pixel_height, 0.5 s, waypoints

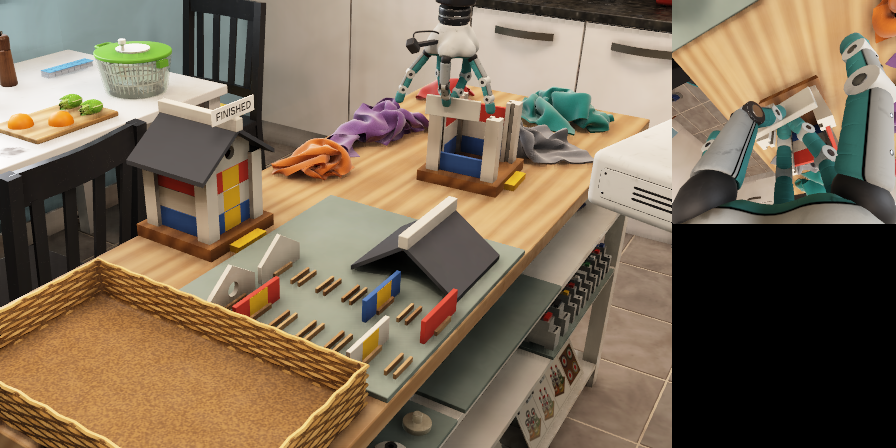R 227 486 1522, 0 100 0, 34 0 94, 3, tips 0 -10 146, 89 -29 145, 6 8 146, -5 8 146, -89 -29 145. Base. Camera 696, 1 45 89, 100 -1 0

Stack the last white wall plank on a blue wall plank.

R462088209500519500517t500528479i500500500m484479480r517477479l500500500 B500500500
